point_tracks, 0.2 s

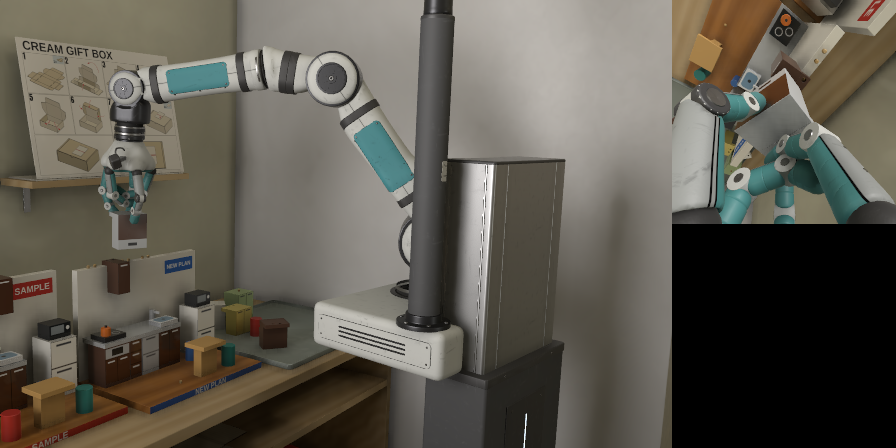R -429 -23 1428, -10 97 21, -61 -22 76, 44, tips 0 -40 147, -13 4 121, 14 21 147, -14 21 147, 20 7 93. Base. Camera 534, 3 -99 -14
0: (127.9, 153.5, 1.403)
1: (131.6, 215.0, 1.404)
2: (119.8, 208.4, 1.452)
3: (0.000, -0.040, 0.147)
4: (-0.013, 0.004, 0.121)
5: (0.014, 0.021, 0.147)
6: (-0.014, 0.021, 0.147)
7: (0.020, 0.007, 0.093)
base: (0.000, 0.000, 0.000)

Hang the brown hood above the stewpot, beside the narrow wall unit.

0: (107.2, 156.9, 1.354)
1: (110.6, 219.8, 1.362)
2: (98.3, 214.4, 1.394)
3: (0.000, -0.023, 0.140)
4: (-0.015, 0.005, 0.119)
5: (0.008, 0.009, 0.141)
6: (-0.008, 0.009, 0.141)
7: (0.020, 0.007, 0.094)
